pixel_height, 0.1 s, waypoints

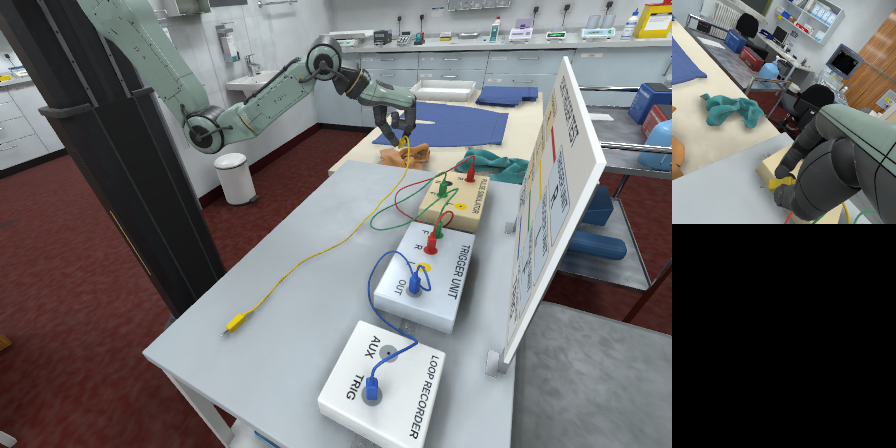R 139 289 742, 22 97 7, 98 -22 -3, 0, tips 12 42 147, 22 67 150, 8 54 76, -14 51 68. Base. Camera 433, -5 59 80, 100 8 0

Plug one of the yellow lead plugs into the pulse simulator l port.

R425139162455477498501t509524492i505477491m500500500r500500500 B501500500
